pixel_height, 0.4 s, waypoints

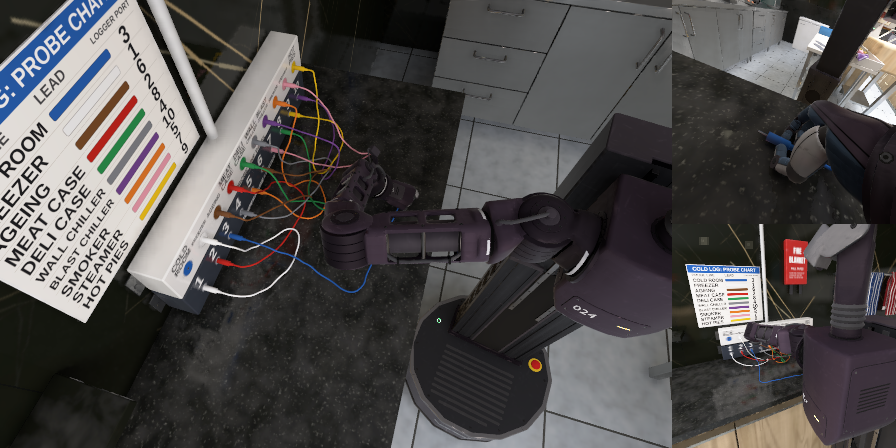R 151 907 604, 13 91 40, 95 0 -32, 0, tips 16 29 89, 16 47 90, 5 37 55, -8 33 50, -18 33 45. Base. Camera 903, -3 87 50, 100 3 0

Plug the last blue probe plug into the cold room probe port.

R402188035500500500499t500506498i501494498m500501497r500502497l500501498 B500500500
